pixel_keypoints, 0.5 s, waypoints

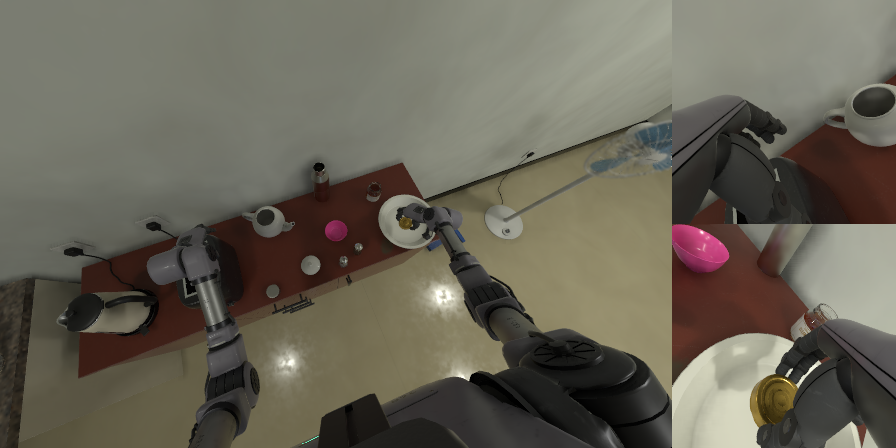R 305 -7 983, 0 36 93, -70 -67 26, 52, tips 15 11 124, 23 78 125, 5 79 125, -12 42 56, -28 39 51. L -414 74 751, 0 36 93, 35 87 -34, 96, tips 15 12 123, 26 -105 124, 5 -106 125, -16 -106 122, -40 -102 103. Base. Camera 1003, 0 -36 -93

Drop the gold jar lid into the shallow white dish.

R578478510573501510564488507t501518498i499491499m500490498r500500500l500500500 L355515500380555500374509500 B500500500
